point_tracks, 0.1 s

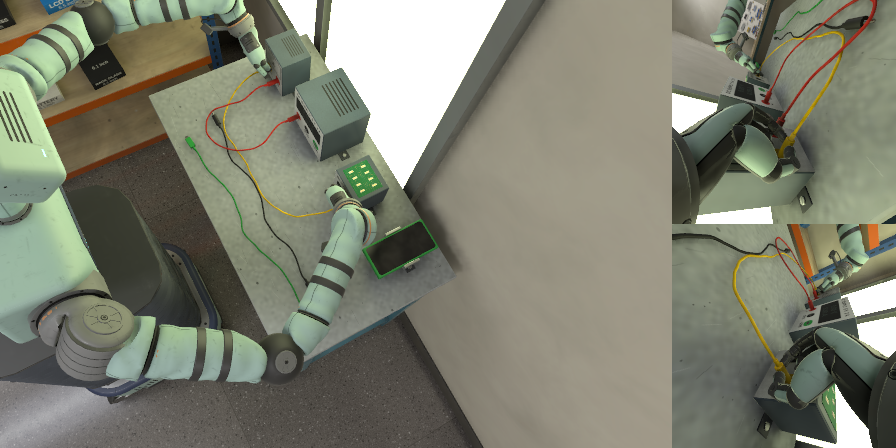R 13 -47 1216, 20 13 97, -48 -85 21, 3, tips 14 26 90, 16 46 93, 5 37 53. L -178 -387 1310, 25 25 93, -47 -81 35, 3, tips 15 -28 91, 16 -48 93, 6 -38 52. Base. Camera 1971, 9 -32 -94
0: (329.8, 193.7, 1.099)
1: (342.9, 207.1, 1.213)
2: (338.2, 198.8, 1.218)
3: (0.014, 0.026, 0.090)
4: (0.016, 0.046, 0.093)
5: (0.005, 0.037, 0.053)
10: (244.6, 42.2, 1.198)
11: (262.6, 66.5, 1.314)
12: (266.4, 73.0, 1.306)
13: (0.015, -0.028, 0.091)
14: (0.016, -0.048, 0.093)
15: (0.006, -0.038, 0.052)
base: (0.000, 0.000, 0.000)

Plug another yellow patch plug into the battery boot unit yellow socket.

0: (330.1, 193.0, 1.096)
1: (343.4, 207.0, 1.210)
2: (338.3, 197.9, 1.215)
3: (0.014, 0.024, 0.090)
4: (0.016, 0.048, 0.092)
10: (244.3, 41.0, 1.193)
11: (262.1, 65.1, 1.309)
12: (266.3, 72.3, 1.300)
13: (0.015, -0.026, 0.091)
14: (0.015, -0.050, 0.092)
15: (0.006, -0.038, 0.053)
